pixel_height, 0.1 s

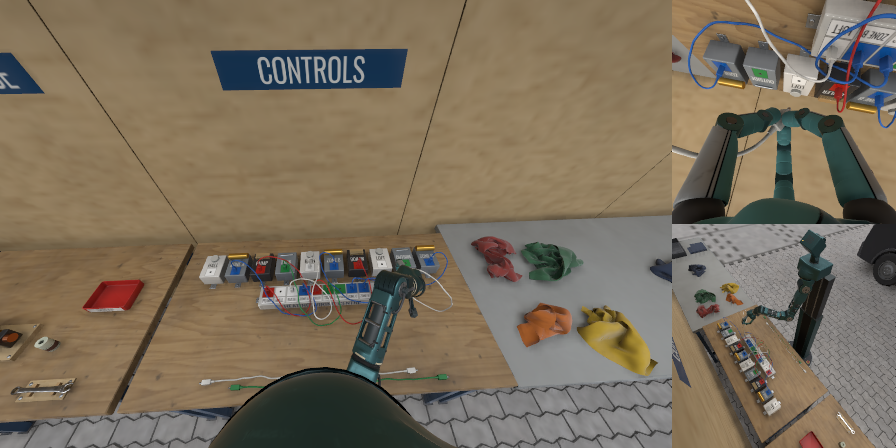R 222 680 423, 9 70 71, -94 -18 29, 7, tips 0 -13 151, 5 3 148, -13 8 151. Base. Camera 876, 0 72 70, 100 0 0

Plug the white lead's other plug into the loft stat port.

R394268191492477483493t499514493i500499501m514484489 B500500500
